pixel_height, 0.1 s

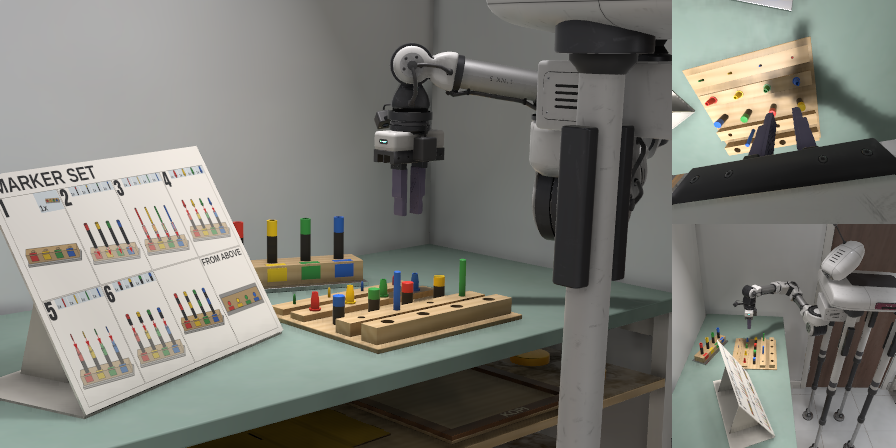R 116 269 1734, -1 100 0, 76 1 65, 24. Base. Camera 429, 0 17 99, 100 -1 0

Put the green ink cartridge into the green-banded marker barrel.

R439216149499500500500
